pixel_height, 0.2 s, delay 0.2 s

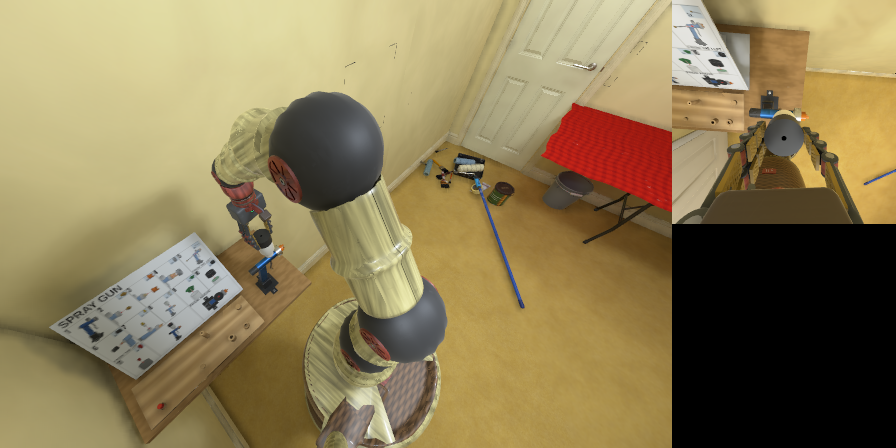R -245 659 441, 1 100 0, 58 0 81, 56. Base. Camera 951, 0 80 60, 100 0 0

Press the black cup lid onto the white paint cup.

R261237283500500500492 B500500500
